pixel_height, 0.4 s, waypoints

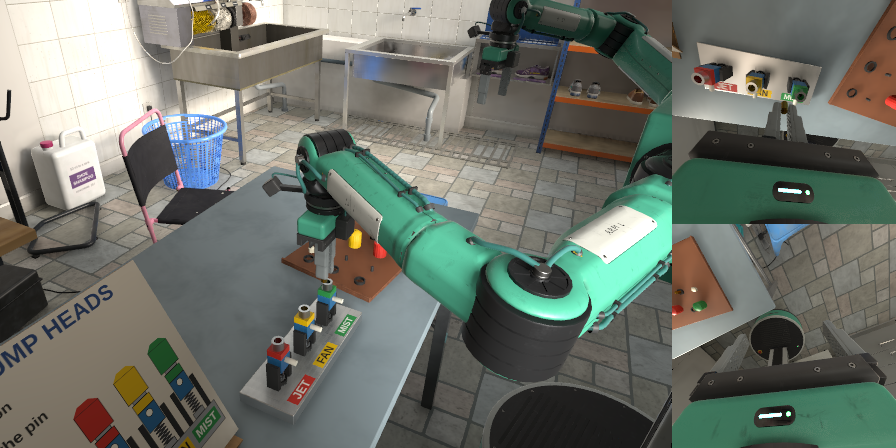R 419 325 1254, 0 100 0, 66 0 75, 110. L -4 480 675, 0 100 1, 43 -1 90, 10. Camera 642, 2 50 86, 100 -3 0

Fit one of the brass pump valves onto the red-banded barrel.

R492094317500500500500 L280301178499500500498
